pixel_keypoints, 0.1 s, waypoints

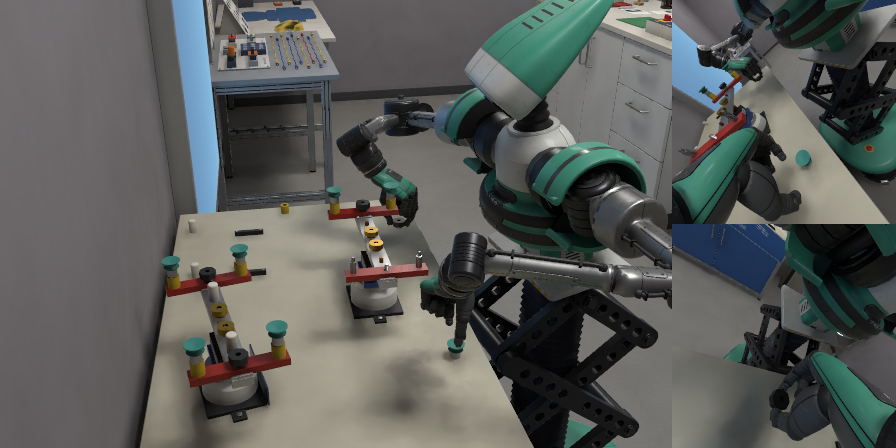R 149 -8 1651, 2 90 44, 97 9 -23, 14, tips 14 25 124, 16 63 125, 7 44 67, -10 40 60, -21 40 54. L 201 179 1210, 3 90 44, 11 44 -89, 29, tips 15 -16 124, 15 -77 125, 7 -43 74, -10 -40 66, -21 -39 59. Base. Camera 786, -3 -90 -44

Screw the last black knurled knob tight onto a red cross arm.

R564362466558437466568438468t502516496i502485495m500500496r500501497l500501497 L619564500t500501500i500501500m500500499r500499499l500500500 B501500500
